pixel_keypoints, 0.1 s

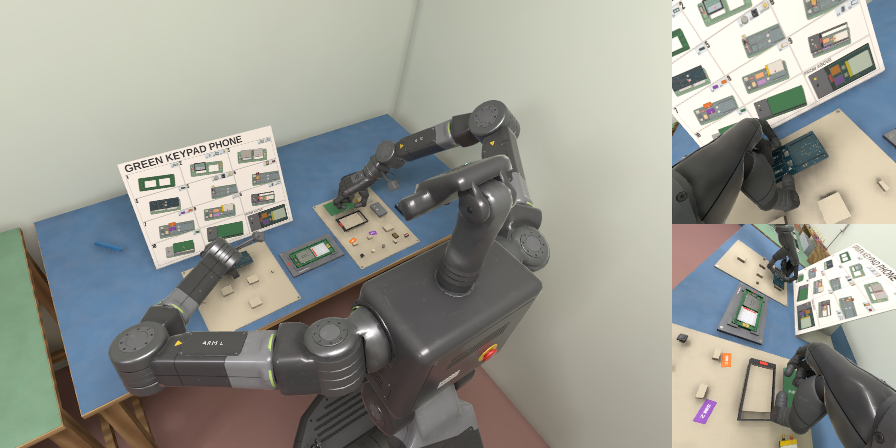R 43 -49 1359, -9 66 74, -98 10 -20, 13, tips 17 28 106, 18 67 108, 6 44 74, -10 40 66, -22 39 60. L -297 116 1215, 6 59 80, 55 65 -52, 26, tips 16 -18 107, 16 -76 108, 6 -44 65, -10 -41 58, -21 -40 52. Base. Camera 1015, 9 -67 -74

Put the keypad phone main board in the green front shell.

R517433500517475499510476500t500500500i500500500m500500500r500500499l500500500 L382522496396565500392553493t500495499i501504499m500500498r500500500l500500499 B500500500
